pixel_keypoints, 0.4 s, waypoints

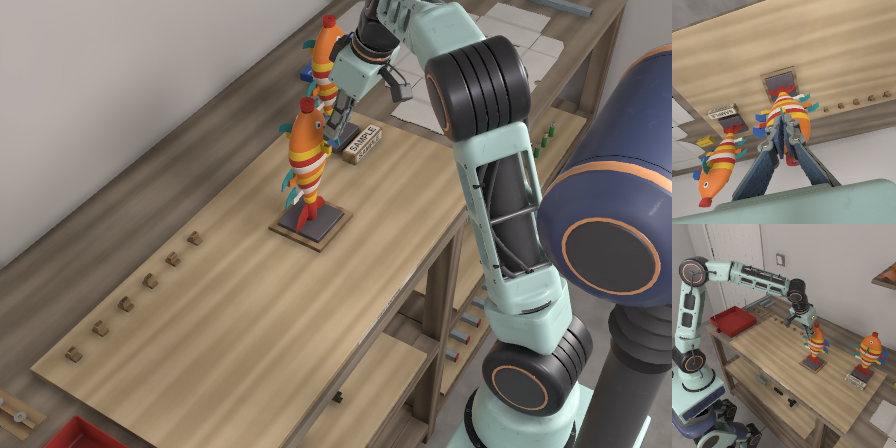R -2 -162 1387, -29 54 79, -53 59 -60, 2. Base. Camera 1121, 0 -71 -70

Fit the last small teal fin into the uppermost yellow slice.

R520286504501355503496362505 B500500500
